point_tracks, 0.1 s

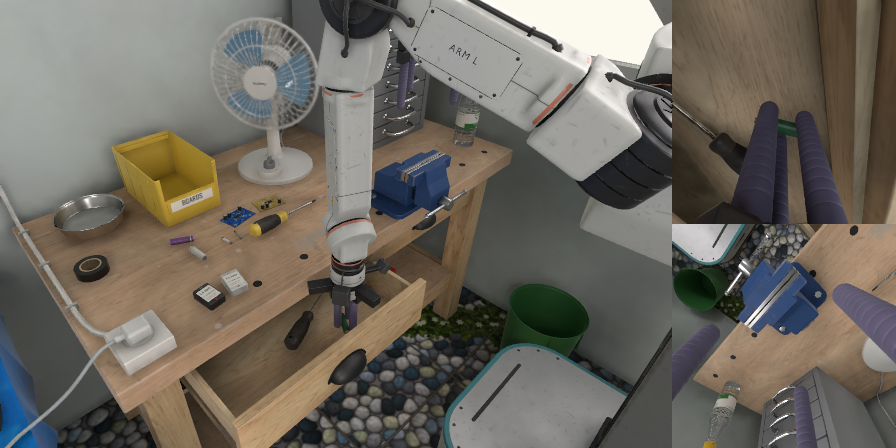R 179 -270 932, 0 81 58, -72 40 -56, 116. L 22 207 943, 0 82 58, 69 42 -59, 21. Camera 763, 1 -81 -58
0: (427.0, 34.2, 0.862)
1: (438.9, 87.3, 0.970)
2: (399.3, 102.8, 0.893)
10: (346.4, 278.4, 0.873)
11: (352.3, 325.7, 0.931)
12: (338.6, 315.0, 0.955)

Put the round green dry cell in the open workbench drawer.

0: (427.2, 34.2, 0.862)
1: (439.0, 87.4, 0.971)
2: (399.4, 102.7, 0.894)
10: (346.4, 286.9, 0.886)
11: (348.4, 329.9, 0.950)
12: (341.9, 324.7, 0.962)
